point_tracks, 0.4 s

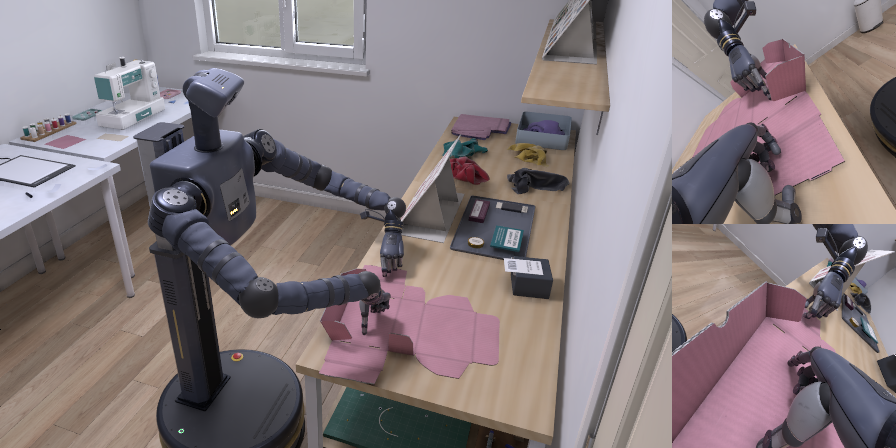R 100 279 1671, 1 87 49, 29 -47 83, 74, tips 15 -13 123, 15 108 122, 6 44 74, -10 40 66, -21 39 60. L 167 164 1896, -1 91 41, 17 -40 90, 28, tips 16 -17 107, 16 -77 107, 6 -44 75, -10 -40 66, -21 -39 60. Base. Camera 1085, -1 -87 -50
0: (369.5, 284.2, 1.612)
1: (364.8, 327.2, 1.632)
2: (372.5, 307.9, 1.710)
3: (0.015, -0.013, 0.123)
4: (0.015, 0.108, 0.122)
5: (0.006, 0.044, 0.074)
6: (-0.010, 0.040, 0.066)
7: (-0.021, 0.039, 0.060)
10: (386.3, 239.7, 1.847)
11: (385.3, 268.6, 1.918)
12: (384.1, 275.5, 1.874)
13: (0.016, -0.017, 0.107)
14: (0.016, -0.077, 0.107)
15: (0.006, -0.044, 0.075)
16: (-0.010, -0.040, 0.066)
17: (-0.021, -0.039, 0.060)
base: (0.000, 0.000, 0.000)

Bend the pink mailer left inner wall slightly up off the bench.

0: (369.3, 289.1, 1.618)
1: (365.1, 330.1, 1.646)
2: (371.4, 313.4, 1.711)
3: (0.013, 0.000, 0.126)
4: (0.015, 0.104, 0.124)
5: (0.006, 0.043, 0.074)
6: (-0.010, 0.040, 0.067)
10: (386.3, 237.7, 1.821)
11: (385.0, 267.7, 1.888)
12: (384.0, 273.3, 1.853)
13: (0.016, -0.017, 0.106)
16: (-0.010, -0.040, 0.065)
17: (-0.021, -0.039, 0.059)
base: (0.000, 0.000, 0.001)
